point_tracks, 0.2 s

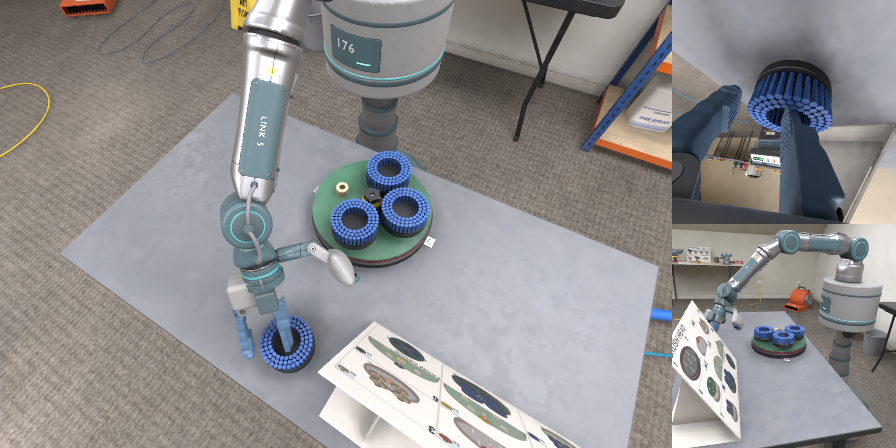R -96 215 641, 17 90 40, 97 -23 10, 52. Base. Camera 694, -5 -51 -86
0: (265.6, 286.5, 0.593)
1: (262.8, 346.1, 0.638)
2: (301.5, 335.8, 0.645)
base: (0.000, 0.000, 0.000)

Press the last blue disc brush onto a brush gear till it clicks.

0: (265.2, 286.7, 0.592)
1: (273.3, 343.3, 0.639)
2: (290.5, 338.8, 0.642)
